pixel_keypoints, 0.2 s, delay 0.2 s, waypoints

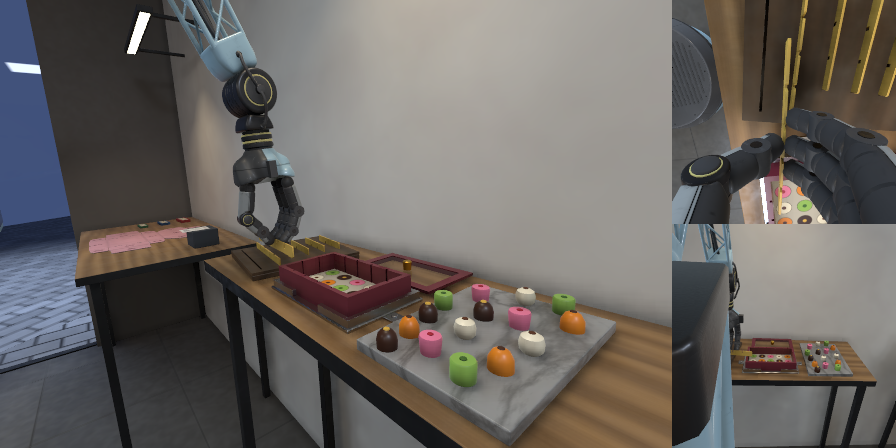R -131 21 693, 12 97 22, 85 -22 48, 0, tips 0 -12 175, 30 10 178, 0 10 178, -30 10 178. Camera 232, -6 -98 -18

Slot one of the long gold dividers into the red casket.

R444429431450521433459517435t500507497i500497499m500495498r500495498
